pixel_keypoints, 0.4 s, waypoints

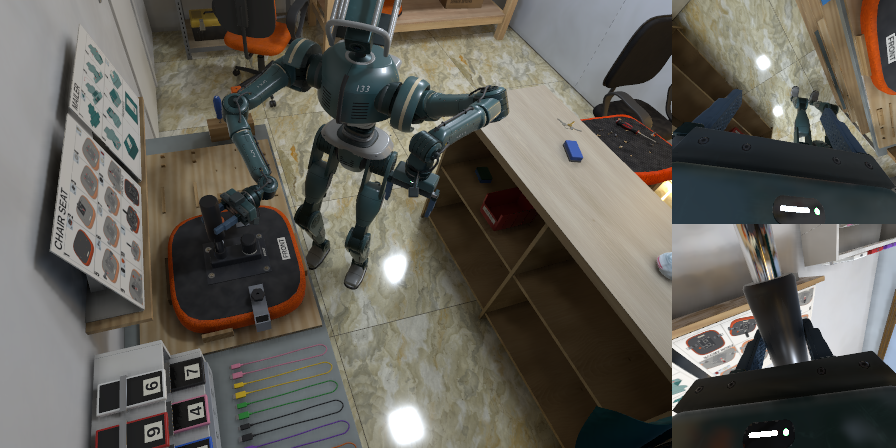R -356 0 1241, -68 54 -49, 73 57 -39, 49. L 200 -57 1204, -7 62 78, -88 -41 24, 110. Base. Camera 1277, 7 -62 -78

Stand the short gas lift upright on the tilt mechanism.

R409472511371495509383513513 L579422500 B500500500
